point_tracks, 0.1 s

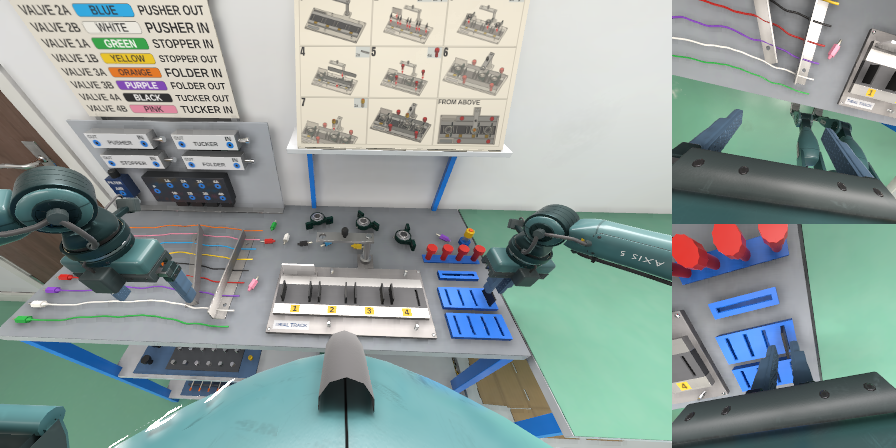R 379 151 564, 0 71 70, 100 3 -3, 18. L -317 122 415, 0 72 69, 100 2 -2, 110. Base. Head 2 44. Camera 564, 0 -72 -70
0: (521.9, 255.2, 0.480)
1: (485.9, 286.1, 0.565)
2: (502.1, 286.7, 0.564)
10: (108.3, 248.4, 0.332)
11: (190.6, 293.5, 0.414)
12: (117.7, 291.6, 0.417)
base: (0.000, 0.000, 0.000)
head: (0.030, 0.772)

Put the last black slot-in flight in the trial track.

0: (522.0, 255.7, 0.481)
1: (486.2, 286.5, 0.566)
2: (502.4, 287.0, 0.565)
10: (108.3, 248.5, 0.332)
11: (190.6, 293.5, 0.414)
12: (117.7, 291.6, 0.417)
